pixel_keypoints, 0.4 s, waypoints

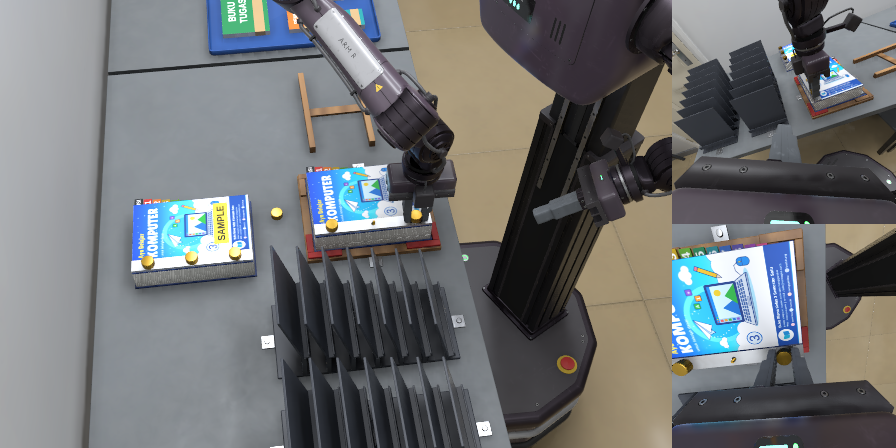R 142 -18 1450, 0 58 82, 100 -7 5, 20. L 332 -15 1318, -86 36 36, 12 -55 83, 0. Base. Camera 1252, 0 -58 -82

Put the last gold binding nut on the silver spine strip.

R584420500564486500593482500 L776443500 B500500500
